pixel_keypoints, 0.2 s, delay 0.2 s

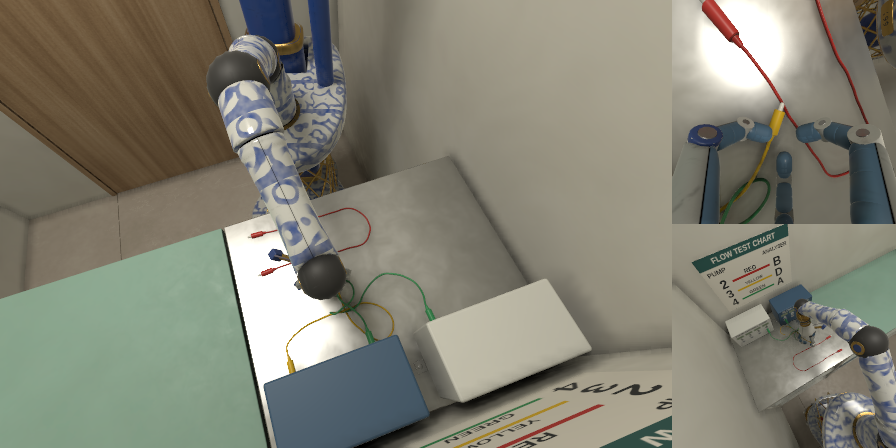R -38 91 750, -7 5 100, 72 -69 9, 30, tips 0 -23 133, 20 11 133, -20 12 133. Base. Camera 731, -4 -43 -90

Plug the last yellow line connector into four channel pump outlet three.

R481570536471577529488550531i500501501m499500500 B500500500
